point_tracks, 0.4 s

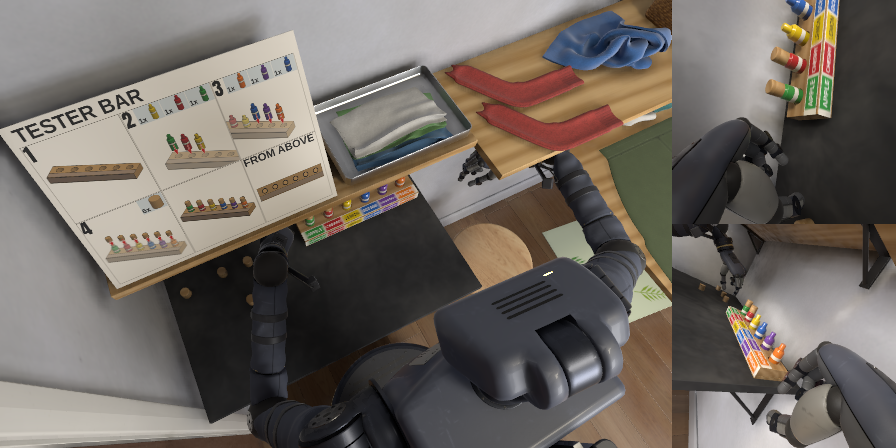R 360 -120 1177, -51 45 73, -86 -33 -39, 10, tips 15 29 124, 15 65 125, 6 43 74, -10 40 66, -21 39 60. L -157 64 1094, -37 27 89, -34 85 -40, 21, tips 15 -21 125, 15 -72 125, 6 -43 74, -10 -40 66, -22 -39 60. Base. Camera 1085, 0 -43 -90
0: (500.8, 154.3, 1.089)
1: (470.2, 181.2, 1.183)
2: (462.1, 177.2, 1.171)
3: (0.015, 0.029, 0.124)
4: (0.015, 0.065, 0.125)
5: (0.006, 0.043, 0.074)
6: (-0.010, 0.040, 0.066)
7: (-0.021, 0.039, 0.060)
10: (286.3, 236.6, 0.988)
11: (270.4, 255.0, 1.086)
12: (276.8, 240.9, 1.103)
13: (0.015, -0.021, 0.125)
14: (0.015, -0.072, 0.125)
15: (0.006, -0.043, 0.074)
16: (-0.010, -0.040, 0.066)
17: (-0.022, -0.039, 0.060)
base: (0.000, 0.000, 0.000)

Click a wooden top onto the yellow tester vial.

4: (0.015, 0.064, 0.125)
5: (0.006, 0.044, 0.074)
10: (265.0, 248.7, 0.985)
11: (249.9, 266.1, 1.082)
12: (256.3, 251.6, 1.098)
13: (0.016, -0.021, 0.125)
17: (-0.021, -0.039, 0.060)
